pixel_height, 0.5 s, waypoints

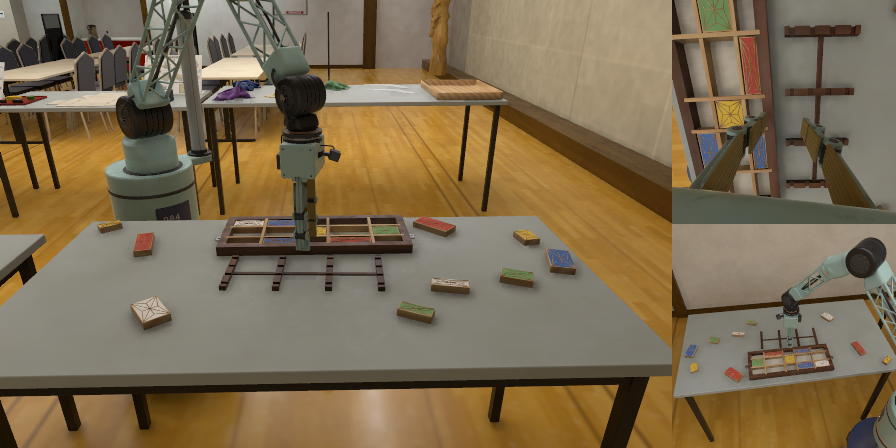R -76 514 1092, 1 100 0, -17 0 -99, 70. Base. Camera 585, 0 41 91, 100 0 0

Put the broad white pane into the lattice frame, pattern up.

R234256073500542501501 B500500500
